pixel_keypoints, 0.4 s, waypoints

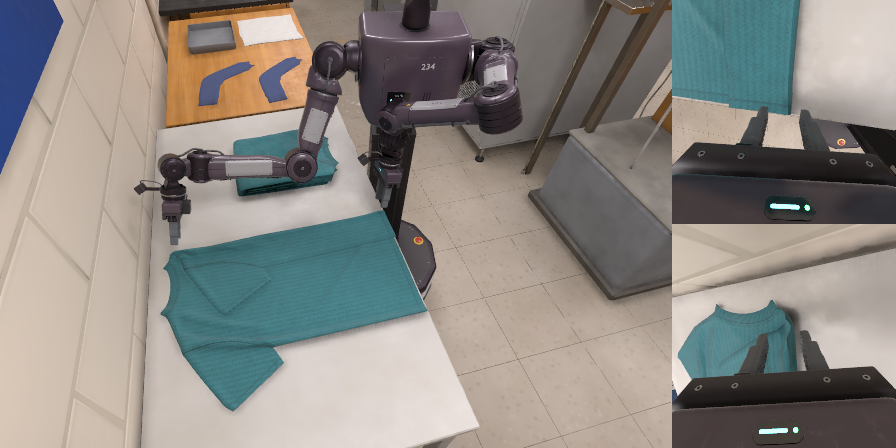R -468 40 1179, -9 94 34, -22 -35 91, 40. L 144 -77 1276, -11 82 56, -24 -57 79, 40. Base. Camera 987, -1 -65 -76

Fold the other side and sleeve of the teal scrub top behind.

R353431419343499427345483428 L557391425545433439551452441 B500500500
